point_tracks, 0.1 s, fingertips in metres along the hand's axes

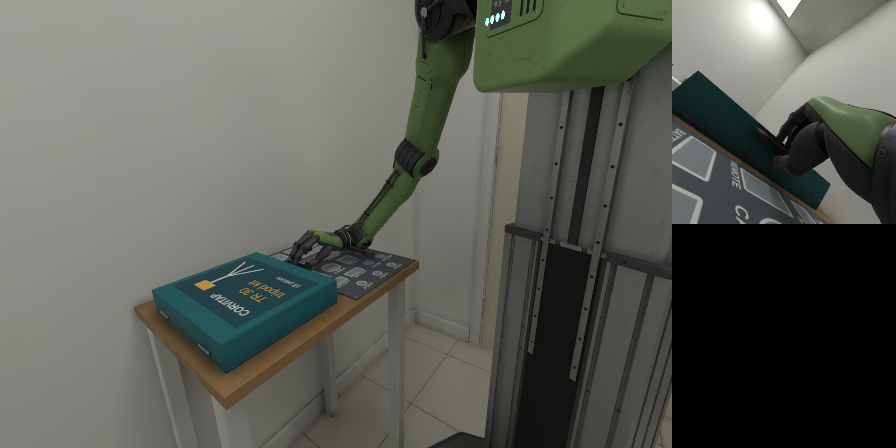R -95 105 792, -67 68 -28, -42 -66 -62, 18, tips 15 32 125, 24 67 125, 6 62 126, -10 40 66. Base. Camera 1159, -6 -96 -27
0: (329.8, 231.5, 0.825)
1: (302.1, 267.5, 0.803)
2: (295.0, 259.1, 0.780)
3 thumb: (0.015, 0.032, 0.125)
4 index: (0.024, 0.067, 0.125)
5 middle: (0.006, 0.062, 0.126)
6 ring: (-0.010, 0.040, 0.066)
base: (0.000, 0.000, 0.000)

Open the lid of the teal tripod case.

0: (329.3, 231.7, 0.824)
1: (301.0, 267.1, 0.800)
2: (295.1, 260.2, 0.781)
3 thumb: (0.015, 0.037, 0.125)
5 middle: (0.006, 0.057, 0.126)
base: (0.000, 0.000, 0.001)
